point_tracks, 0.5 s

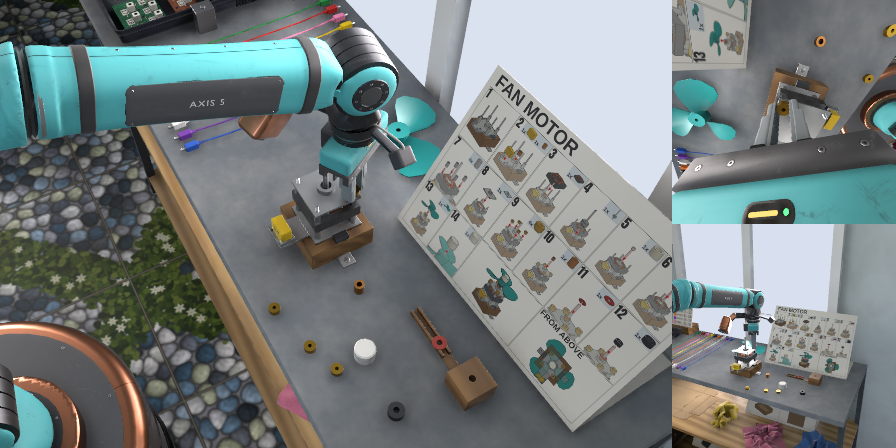R 25 -54 1021, 0 58 81, -51 70 -50, 16. Camera 926, 0 -58 -81
0: (353.6, 130.3, 0.923)
1: (357.7, 178.5, 1.030)
2: (345.6, 194.7, 1.012)

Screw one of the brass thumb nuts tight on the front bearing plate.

0: (353.8, 130.7, 0.922)
1: (358.3, 188.2, 1.018)
2: (345.1, 185.7, 1.021)
